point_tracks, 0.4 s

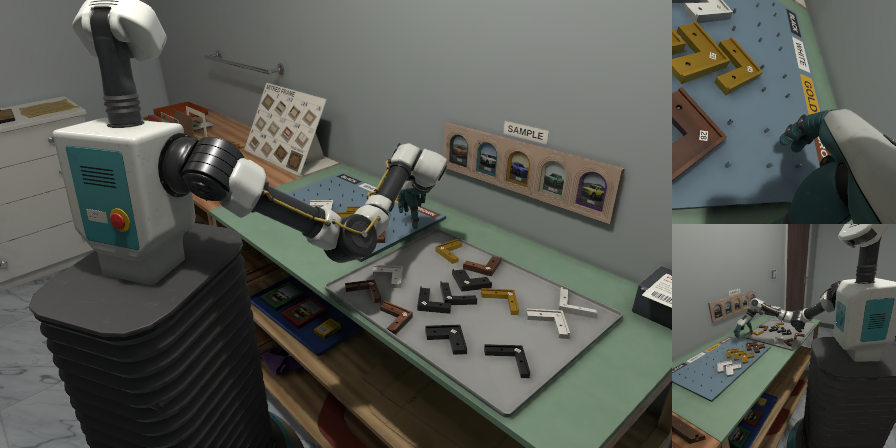R 211 -23 1475, 5 87 50, -20 -48 85, 83, tips 15 -3 124, 24 95 125, 7 96 125, -10 40 66, -21 39 59. Base. Camera 754, -6 -88 -47
0: (409.3, 177.2, 1.415)
1: (414.2, 223.8, 1.431)
2: (402.6, 207.0, 1.519)
3: (0.015, -0.003, 0.124)
4: (0.024, 0.095, 0.125)
5: (0.007, 0.096, 0.125)
6: (-0.010, 0.040, 0.066)
7: (-0.021, 0.039, 0.059)
base: (0.000, 0.000, 0.000)

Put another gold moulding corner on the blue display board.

0: (436.6, 188.0, 1.342)
1: (444.4, 236.4, 1.360)
2: (424.8, 219.0, 1.445)
4: (0.023, 0.096, 0.125)
5: (0.006, 0.097, 0.125)
7: (-0.021, 0.039, 0.060)
